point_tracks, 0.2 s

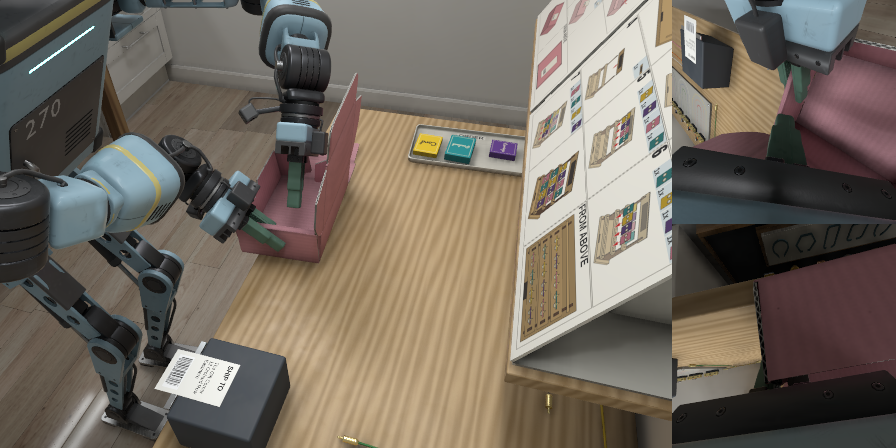R -97 26 911, 77 57 28, 24 -67 70, 9. L -68 -38 886, -8 99 12, 16 -11 98, 0. Base. Camera 682, -3 -73 -69
0: (217.7, 196.6, 0.878)
1: (274.5, 244.7, 0.901)
2: (280.0, 232.8, 0.921)
10: (299.1, 124.8, 0.871)
11: (294.9, 199.0, 0.896)
12: (292.0, 199.8, 0.876)
base: (0.000, 0.000, 0.000)

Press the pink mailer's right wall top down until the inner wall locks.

0: (217.6, 196.5, 0.878)
1: (275.3, 242.7, 0.904)
2: (279.2, 234.4, 0.919)
10: (299.0, 126.7, 0.871)
11: (295.5, 200.9, 0.895)
12: (292.6, 201.8, 0.875)
